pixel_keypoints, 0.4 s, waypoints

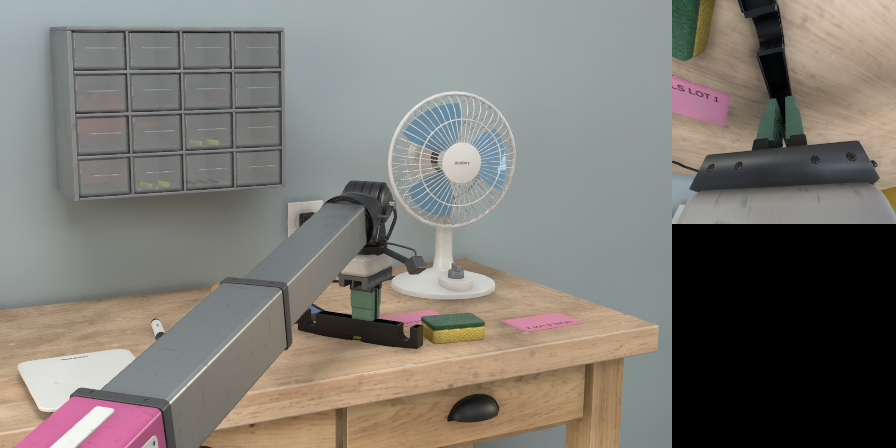R 50 146 1651, 0 98 19, -48 16 -86, 8. Camera 1373, 0 -98 -18

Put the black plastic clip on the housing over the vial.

R529524500534623504523632496
